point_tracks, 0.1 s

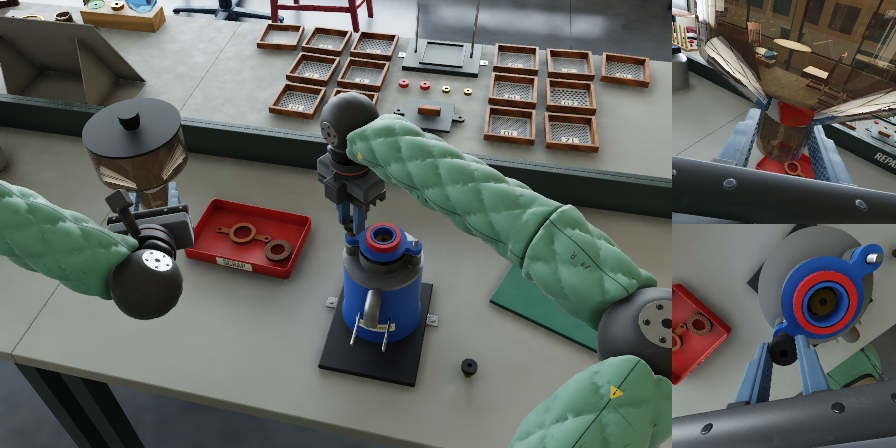R 27 -4 1070, 3 70 72, 69 50 -52, 25. L -277 -45 953, -19 -58 79, 98 -17 11, 47. Base. Camera 1016, -4 -69 -72
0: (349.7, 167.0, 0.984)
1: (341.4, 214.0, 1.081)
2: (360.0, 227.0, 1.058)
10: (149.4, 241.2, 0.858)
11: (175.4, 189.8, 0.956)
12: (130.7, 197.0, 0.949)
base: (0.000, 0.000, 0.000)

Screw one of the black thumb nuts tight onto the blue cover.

0: (349.5, 167.2, 0.984)
1: (349.0, 216.5, 1.077)
2: (352.2, 224.7, 1.063)
10: (149.5, 241.1, 0.858)
11: (172.1, 190.1, 0.956)
12: (134.1, 196.3, 0.949)
